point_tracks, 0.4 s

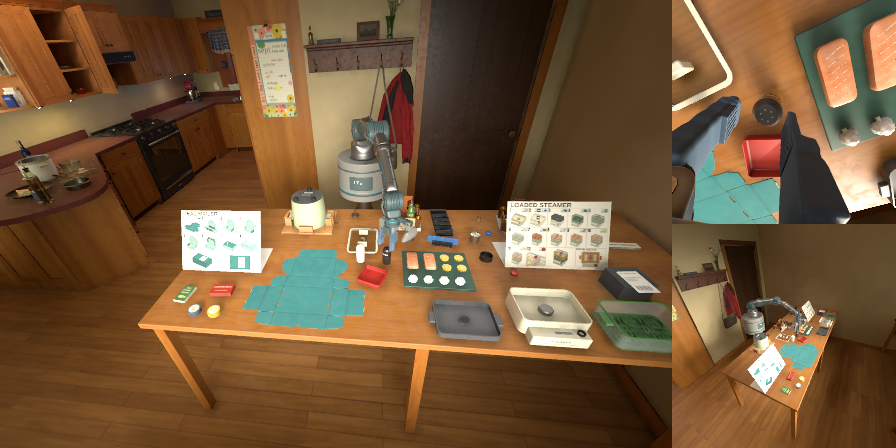R 258 110 1351, 7 84 54, 67 37 -65, 53. Base. Camera 1730, -7 -84 -55
0: (391.0, 225.1, 1.286)
1: (384.0, 243.3, 1.375)
2: (396.4, 249.9, 1.327)
base: (0.000, 0.000, 0.000)

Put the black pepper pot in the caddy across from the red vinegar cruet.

0: (390.5, 230.0, 1.303)
1: (383.9, 247.9, 1.390)
2: (395.3, 254.1, 1.346)
